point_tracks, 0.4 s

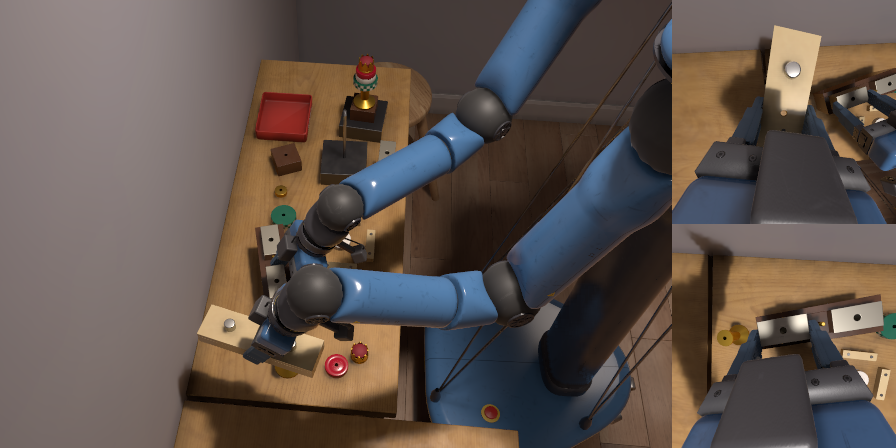R -98 101 1258, -47 57 67, -17 -81 57, 67. L -119 182 1098, -40 40 82, 33 -77 54, 56. Base. Camera 1204, 0 -57 -82
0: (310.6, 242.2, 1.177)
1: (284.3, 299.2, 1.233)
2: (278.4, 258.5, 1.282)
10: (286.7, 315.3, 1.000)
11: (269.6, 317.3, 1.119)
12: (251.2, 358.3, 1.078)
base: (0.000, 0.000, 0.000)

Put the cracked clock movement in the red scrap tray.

0: (310.3, 214.0, 1.119)
1: (282.4, 272.7, 1.178)
2: (277.0, 235.7, 1.222)
10: (287.1, 315.0, 0.999)
11: (268.7, 319.6, 1.115)
12: (252.7, 355.2, 1.080)
